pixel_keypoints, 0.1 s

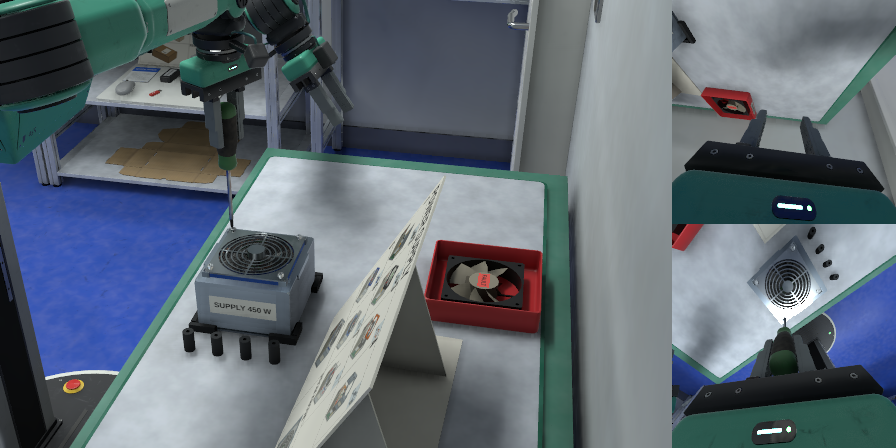R -158 -129 1237, 1 86 51, -64 40 -65, 29. L 8 -194 1473, 55 79 27, 30 -49 82, 50. Base. Camera 795, 0 -86 -52

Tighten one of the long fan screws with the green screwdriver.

R385245501393360494389369507 L465243500 B500500500
